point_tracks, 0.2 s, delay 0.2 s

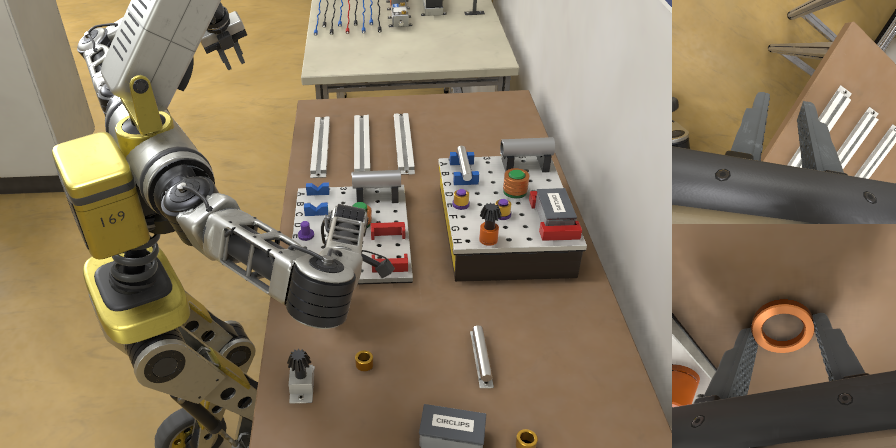R -10 162 1362, -15 78 61, -2 61 -79, 50. L -260 -417 1794, 21 54 81, 90 -43 6, 26. Base. Camera 976, -6 -79 -61
0: (339.4, 259.9, 1.289)
1: (330.3, 293.7, 1.390)
2: (329.4, 319.2, 1.334)
10: (217.1, 24.0, 1.696)
11: (241.5, 56.5, 1.795)
12: (225.0, 64.1, 1.792)
base: (0.000, 0.000, 0.000)

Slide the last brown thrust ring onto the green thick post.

0: (342.0, 230.1, 1.289)
1: (332.8, 267.6, 1.386)
2: (332.1, 288.6, 1.338)
10: (217.1, 24.0, 1.696)
11: (241.5, 56.5, 1.795)
12: (225.1, 64.1, 1.793)
